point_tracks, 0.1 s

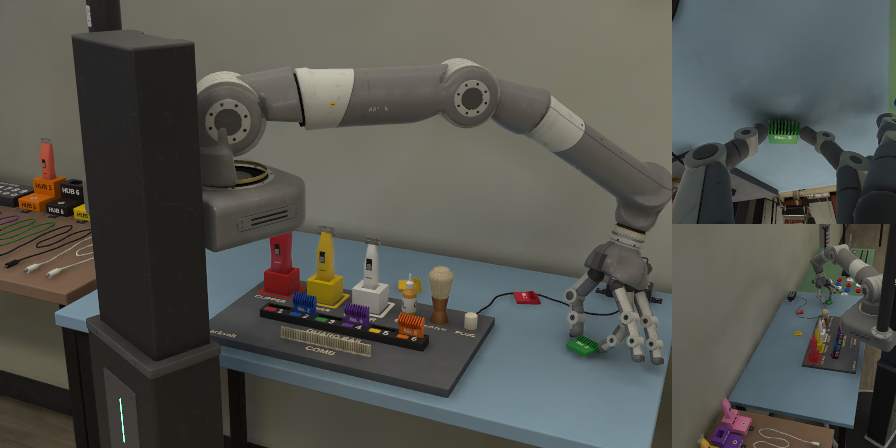R 471 202 1531, -29 94 15, 53 29 -80, 42, tips 0 -34 175, 30 119 161, 0 31 178, -30 121 160. Base. Camera 732, 0 -94 -33
0: (613.6, 272.0, 1.513)
1: (578.3, 326.5, 1.556)
2: (604.5, 339.8, 1.506)
3: (0.000, -0.034, 0.175)
4: (0.030, 0.119, 0.161)
5: (0.000, 0.031, 0.178)
6: (-0.030, 0.121, 0.160)
base: (0.000, 0.000, 0.000)

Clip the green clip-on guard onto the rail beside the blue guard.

0: (611.2, 262.6, 1.496)
1: (576.9, 317.5, 1.539)
2: (597.6, 328.9, 1.503)
3: (0.000, -0.032, 0.175)
4: (0.030, 0.113, 0.166)
5: (0.000, 0.027, 0.177)
6: (-0.030, 0.116, 0.164)
